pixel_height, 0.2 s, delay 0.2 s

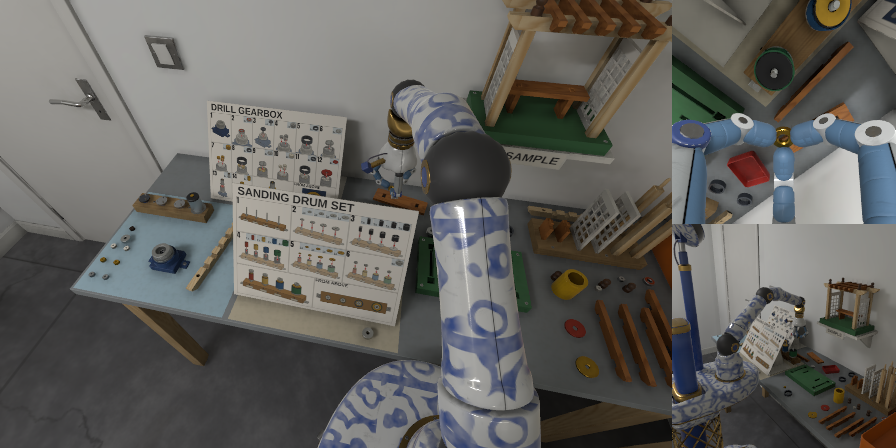R 146 596 597, 0 100 1, -2 -1 100, 14, tips 0 -16 132, 13 7 132, -12 7 132. Base. Camera 780, 0 78 63, 100 0 0

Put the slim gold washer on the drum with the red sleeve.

R391188184500500500486t500502499i497498497m504498498 B510586499
